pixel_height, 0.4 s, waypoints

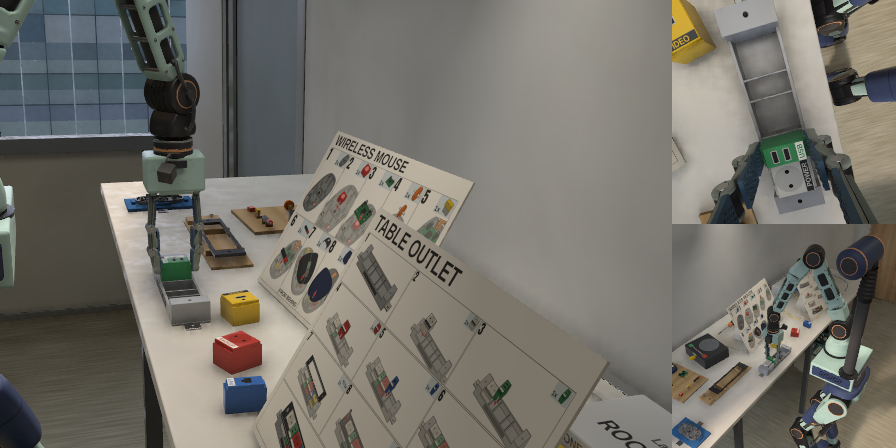R -259 444 1314, 0 100 0, -95 0 -32, 50. Base. Camera 502, 1 27 96, 100 -3 0

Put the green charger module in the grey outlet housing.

R175261050500500500490 B500500500
